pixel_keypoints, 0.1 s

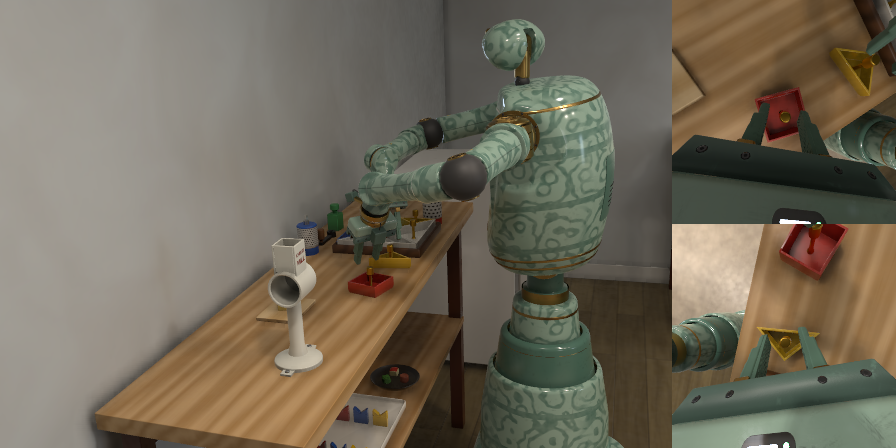R 142 32 1985, 10 99 -14, -99 9 -7, 40. L 76 80 1836, -10 77 63, 90 -19 38, 40. Base. Camera 709, -7 -95 -29

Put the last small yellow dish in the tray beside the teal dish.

R547451500563515500541518500 L536491500540543501519551500 B500500500
